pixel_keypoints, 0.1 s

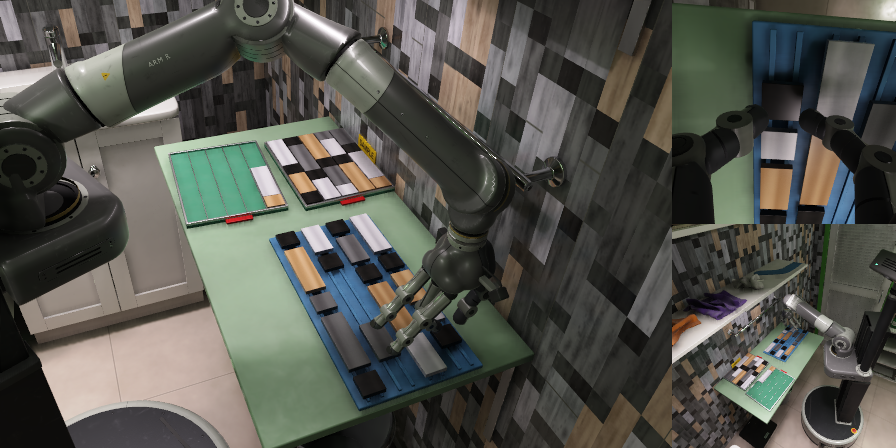R 194 162 1026, -4 79 61, -91 23 -35, 25, tips 0 -25 176, 30 125 157, 0 23 178, -30 123 159. Base. Camera 818, 3 -79 -62

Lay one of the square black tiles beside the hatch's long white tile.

R620572507622641507597653507t500500500i500499500m500500500r500502498 B500500500
